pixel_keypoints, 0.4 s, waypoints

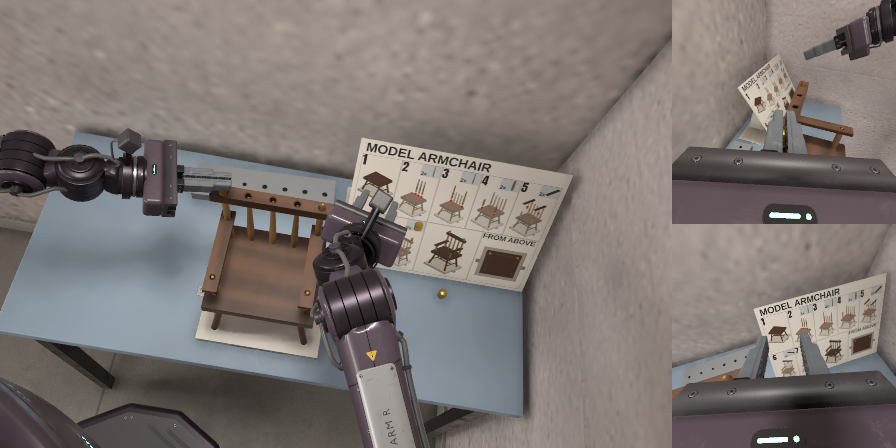R 66 -31 917, 28 -47 84, 92 39 -9, 38. L -179 -68 926, 94 3 35, 12 91 -41, 3. Base. Camera 1191, 10 -44 -89

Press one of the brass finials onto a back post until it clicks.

R524523503525457503559478503 L311430508389452513388430515 B500500500
